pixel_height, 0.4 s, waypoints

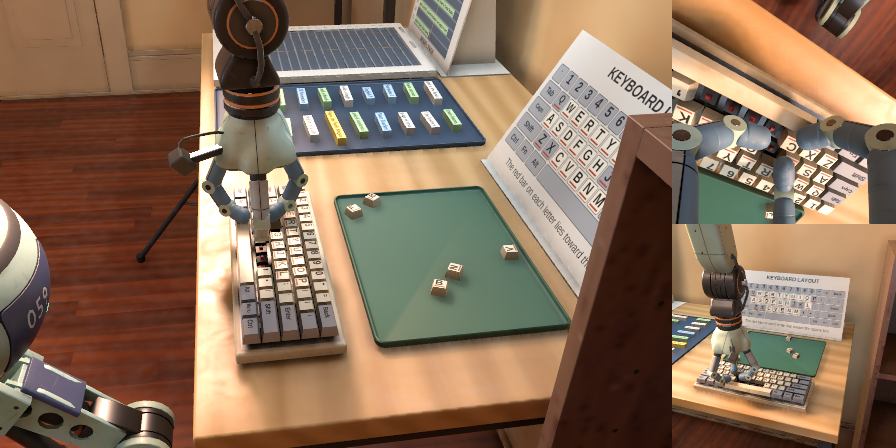R -84 445 671, 0 100 0, -17 0 99, 23, tips 0 -20 132, 17 10 132, -17 10 132. Base. Camera 480, 1 55 84, 100 -1 0

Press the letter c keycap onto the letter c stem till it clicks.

R258221039500500500502t500502501i499500500m500500500 B500500500
